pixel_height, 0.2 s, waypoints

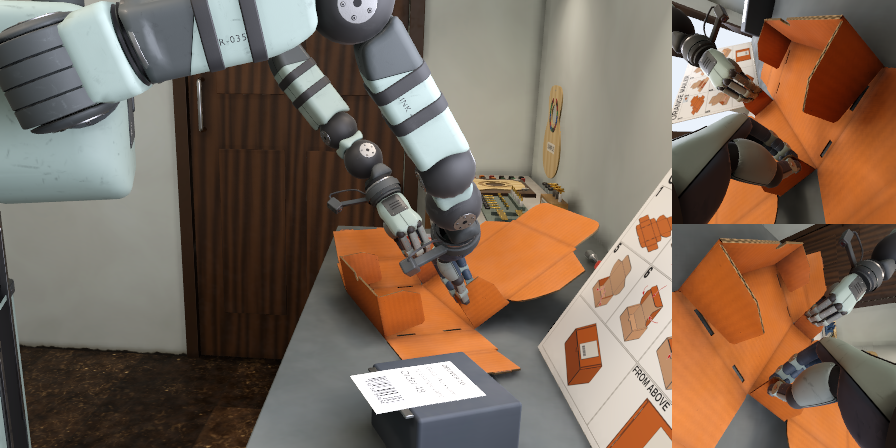R 187 335 893, 40 91 9, -21 0 98, 0, tips 11 34 104, 17 43 105, 5 44 104, -11 44 103. L 136 338 1080, 38 92 12, -31 0 95, 0, tips 11 -33 104, 15 -42 104, 4 -43 105, -11 -43 102. Base. Camera 390, 0 25 97, 100 -1 0

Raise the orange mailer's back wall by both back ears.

R448308035498510510500t507533481i500483491m500493496r502491496 L401270034497490510501t507468481i502513493m500509496r502510495 B500500500
